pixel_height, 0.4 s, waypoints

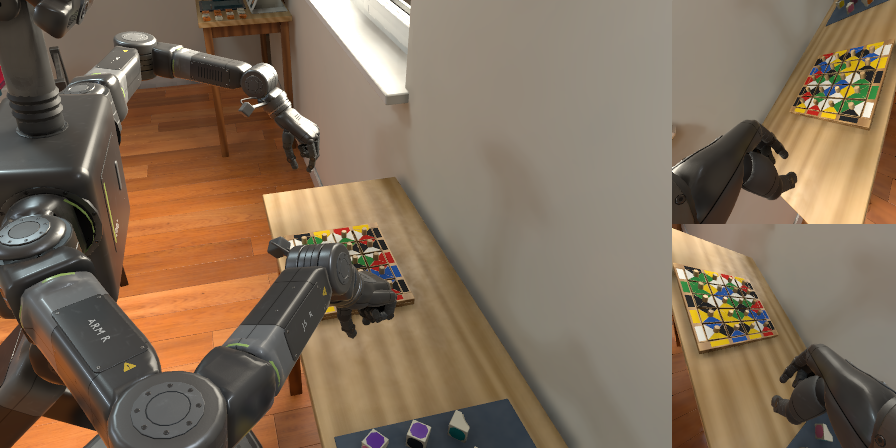R 31 663 636, 0 100 0, 67 0 74, 11, tips 15 29 124, 15 65 125, 7 44 75, -10 40 66, -22 39 60. L -90 663 1162, 0 100 0, -93 0 38, 11, tips 15 -28 125, 15 -66 126, 6 -43 74, -10 -40 66, -21 -39 59. Base. Camera 781, -1 58 81, 100 1 0

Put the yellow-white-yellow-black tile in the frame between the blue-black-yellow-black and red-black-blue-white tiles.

done
